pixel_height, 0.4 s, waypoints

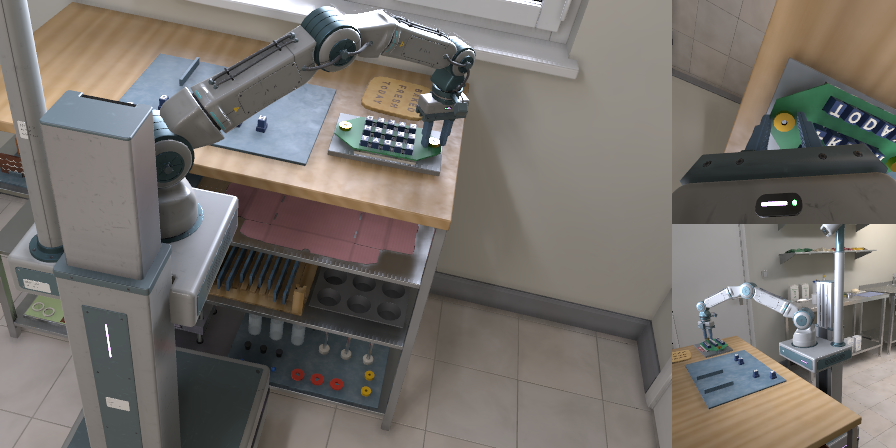R 343 923 1411, 0 100 0, -94 0 -33, 37. Base. Camera 971, 7 65 76, 99 -11 0

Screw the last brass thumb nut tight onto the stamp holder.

R433140048500399500500
